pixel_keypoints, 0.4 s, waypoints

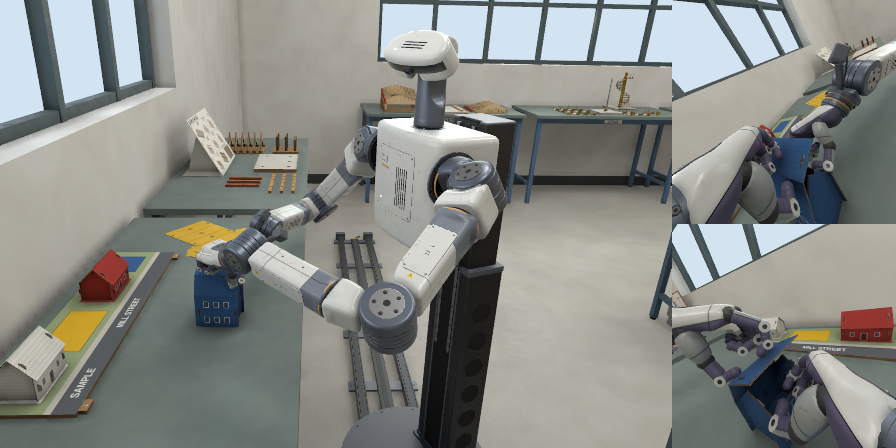R -272 156 1251, 8 85 -53, -97 -7 -25, 7, tips 18 31 102, 18 61 108, 6 43 74, -10 40 66, -21 39 60. L -268 121 1202, -18 70 69, 65 61 -45, 19, tips 17 -23 106, 17 -70 107, 6 -43 74, -10 -40 66, -21 -39 60. Base. Camera 673, 2 -93 -36

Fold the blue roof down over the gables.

R390529502395593503381592502t492494503i500499499m500500500r500500501l501500500 L389531519386591514381573518t501501501i499500500m500500500r499500500l500501500 B500500500
